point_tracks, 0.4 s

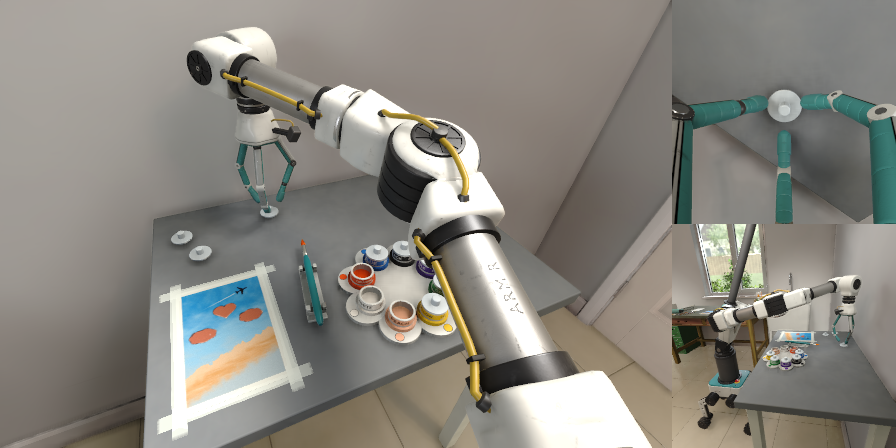R -150 -51 716, -1 78 62, -83 34 -44, 39, tips 0 -25 199, 23 13 200, -22 13 199. Base. Camera 441, 1 -79 -62
0: (259.9, 149.9, 0.641)
1: (279.3, 196.0, 0.729)
2: (254.8, 204.2, 0.703)
3: (0.000, -0.025, 0.199)
4: (0.023, 0.013, 0.200)
5: (-0.022, 0.013, 0.199)
base: (0.000, 0.000, 0.000)

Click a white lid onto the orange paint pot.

0: (260.7, 156.3, 0.650)
1: (276.4, 202.4, 0.733)
2: (258.8, 208.4, 0.714)
3: (0.000, -0.016, 0.200)
4: (0.013, 0.008, 0.200)
5: (-0.014, 0.008, 0.199)
